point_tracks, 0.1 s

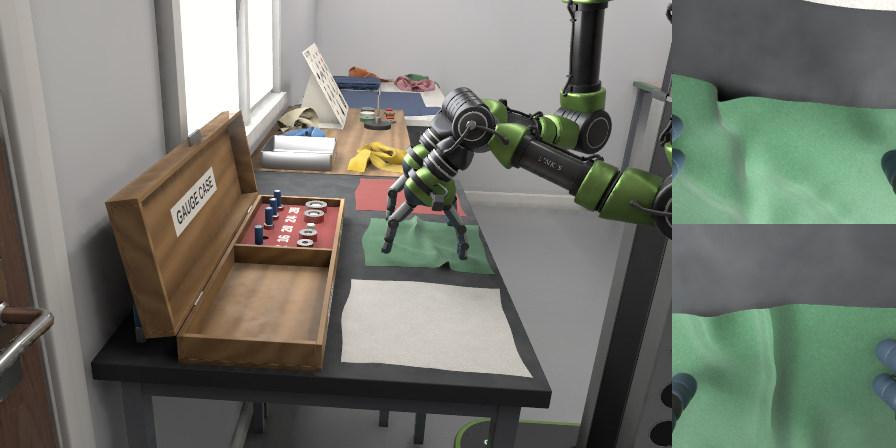R 178 -17 1251, -3 93 36, 100 5 -4, 109, tips 0 -64 145, 12 63 147, -12 63 147. L 164 44 1095, -3 93 37, -100 -5 4, 122, tips 0 70 145, 12 -69 147, -12 -69 147. Base. Camera 464, 3 -93 -36
0: (424.2, 159.7, 1.208)
1: (388.6, 213.4, 1.254)
2: (450.1, 216.5, 1.249)
3: (0.000, -0.064, 0.145)
4: (0.012, 0.063, 0.147)
5: (-0.012, 0.063, 0.147)
10: (429.4, 184.8, 1.051)
11: (385.2, 244.9, 1.098)
12: (462.4, 248.7, 1.092)
13: (0.000, 0.070, 0.145)
14: (0.012, -0.069, 0.147)
15: (-0.012, -0.069, 0.147)
base: (0.000, 0.000, 0.000)

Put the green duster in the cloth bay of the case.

0: (424.3, 158.5, 1.207)
1: (388.6, 212.3, 1.253)
2: (450.4, 215.4, 1.248)
4: (0.012, 0.064, 0.147)
10: (429.5, 183.5, 1.050)
11: (385.3, 243.7, 1.097)
12: (462.6, 247.5, 1.091)
13: (0.000, 0.071, 0.145)
